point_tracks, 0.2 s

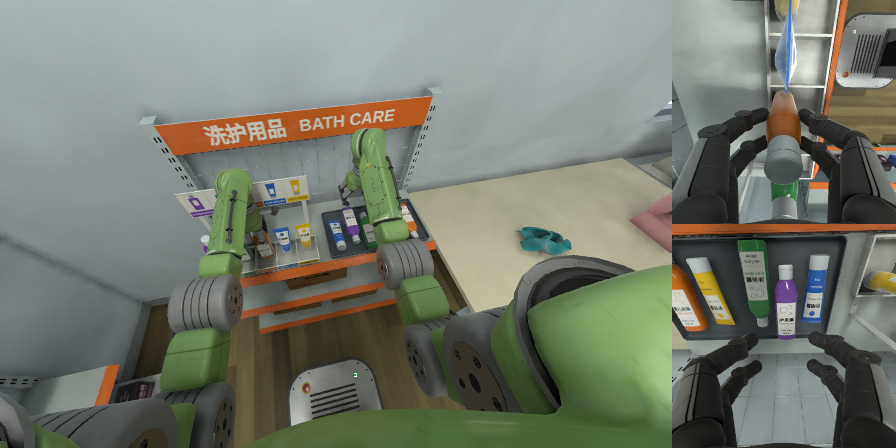R 72 -96 801, -5 42 91, -98 17 -13, 55, tips 18 -36 147, 18 36 147, -18 36 147, -18 -36 147. L -267 47 786, 0 59 80, 21 79 -58, 31, tips 19 22 146, 18 -24 147, -18 -23 146, -18 23 147. Base. Camera 778, 0 -59 -80
0: (360.2, 175.7, 0.692)
1: (365.3, 194.6, 0.806)
2: (345.0, 197.9, 0.796)
3: (0.018, -0.036, 0.147)
4: (0.018, 0.036, 0.147)
5: (-0.018, 0.036, 0.147)
6: (-0.018, -0.036, 0.147)
10: (248.2, 215.0, 0.689)
11: (258.9, 242.4, 0.771)
12: (258.8, 230.5, 0.800)
13: (0.019, 0.022, 0.146)
14: (0.018, -0.024, 0.147)
15: (-0.018, -0.023, 0.146)
16: (-0.018, 0.023, 0.147)
base: (0.000, 0.000, 0.000)

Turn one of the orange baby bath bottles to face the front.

0: (360.2, 175.6, 0.692)
1: (365.2, 194.5, 0.806)
2: (344.9, 197.8, 0.796)
10: (248.3, 215.3, 0.690)
11: (259.1, 243.3, 0.770)
12: (258.9, 230.3, 0.803)
13: (0.019, 0.026, 0.146)
14: (0.018, -0.028, 0.147)
15: (-0.018, -0.027, 0.146)
16: (-0.018, 0.026, 0.147)
